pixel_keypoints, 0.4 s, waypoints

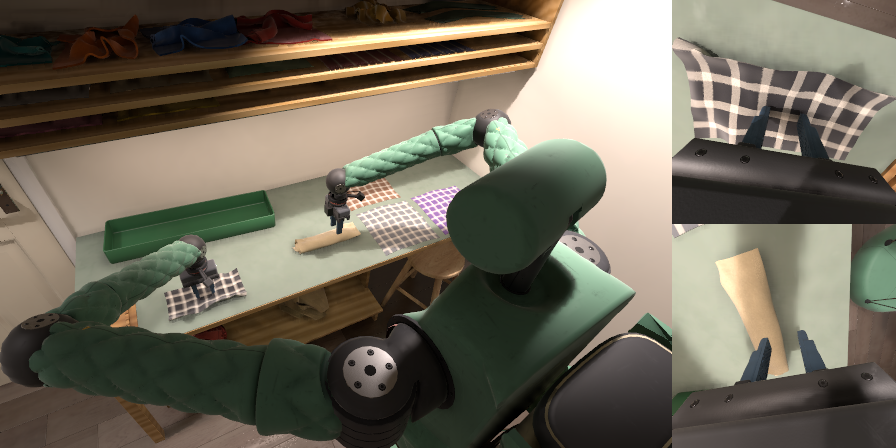R 1 11 1366, -4 74 67, 44 62 -65, 38. L -443 229 1237, -4 74 68, -90 27 -35, 39. Base. Camera 1045, 4 -74 -68

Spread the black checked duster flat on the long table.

R501466499 L362567505362605506377598503 B500500500
